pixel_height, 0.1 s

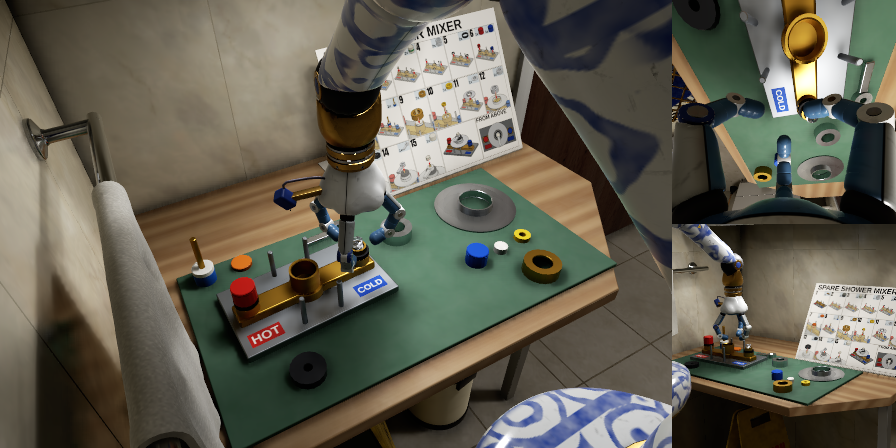R -3 462 505, -1 100 1, 19 0 98, 47, tips 0 -32 133, 27 15 132, -27 16 133. Camera 566, -4 64 77, 100 6 0

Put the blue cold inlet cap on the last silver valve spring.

R392243094500455499499t500500500i499500500m500500500
